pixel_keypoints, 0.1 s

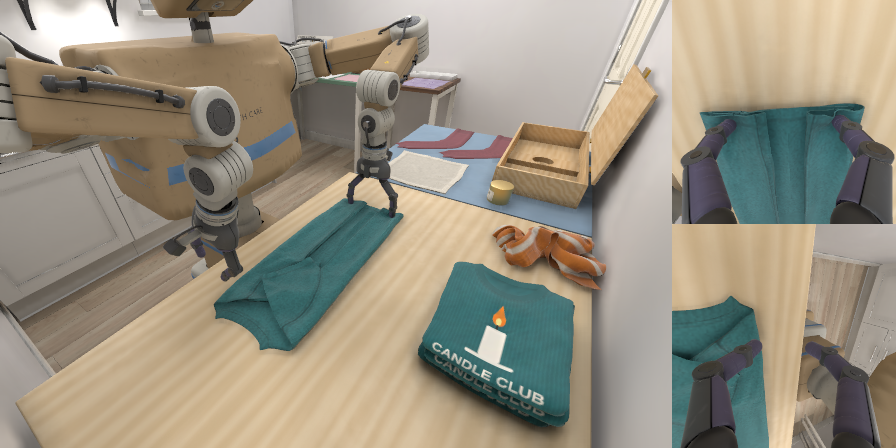R -232 74 585, -32 62 71, -76 -62 20, 50, tips 0 -34 146, 0 33 147. L 97 -49 857, 1 82 57, 82 31 -47, 113, tips 0 65 145, 0 -65 146. Base. Camera 468, -1 -82 -57

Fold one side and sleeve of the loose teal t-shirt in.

R380498500389573501366540499t500500500i500500500 L536414500557484498513462502t500503500i500497500 B500500500
